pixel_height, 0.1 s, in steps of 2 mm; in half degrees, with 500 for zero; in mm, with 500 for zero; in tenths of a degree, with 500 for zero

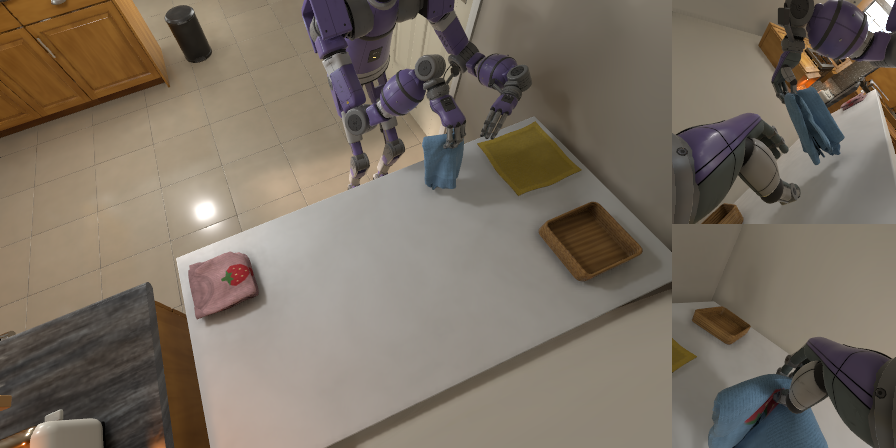R 283 801 695, 10 96 -26, 37 -28 -89, 3, tips 17 39 123, 26 57 125, 5 59 125, -12 54 122. L 437 901 808, -36 74 -56, 40 67 63, 48, tips 15 -15 125, 21 -78 125, 4 -78 125, -12 -79 122. Base. Camera 1833, -8 88 47, 100 9 0

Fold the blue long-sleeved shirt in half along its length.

R451140516500500500497t503534481i494481491m500490496r500499500 L485132466500500500501t500500500i500500500m500500500r500500500 B500500500
